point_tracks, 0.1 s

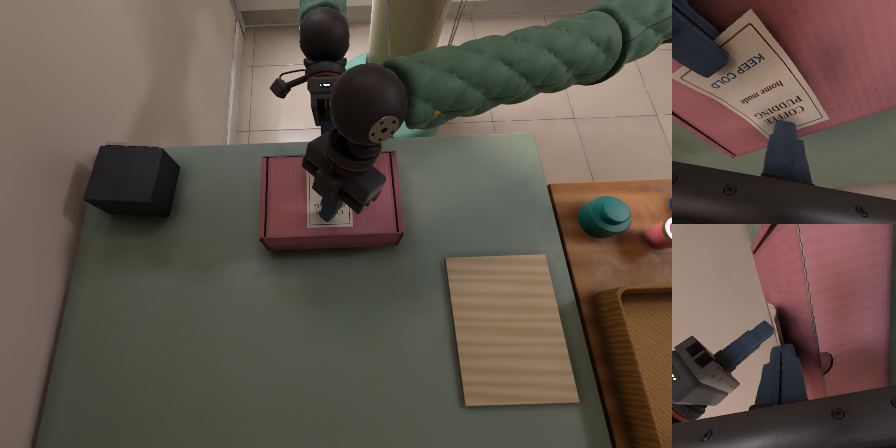R -13 -108 592, 3 100 2, 1 -2 100, 0. L -12 -19 563, -23 56 80, 73 64 -23, 0. Base. Camera 624, -2 -32 -95
0: (325.2, 88.7, 0.590)
1: (327.3, 158.7, 0.582)
2: (327.7, 160.7, 0.602)
10: (346.8, 158.9, 0.468)
11: (331.9, 215.0, 0.561)
12: (322.9, 207.2, 0.566)
base: (0.000, 0.000, 0.000)

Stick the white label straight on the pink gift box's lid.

0: (325.1, 88.8, 0.590)
1: (327.2, 158.1, 0.575)
2: (327.8, 161.5, 0.610)
10: (346.7, 162.3, 0.477)
11: (332.0, 217.1, 0.570)
12: (323.2, 209.3, 0.574)
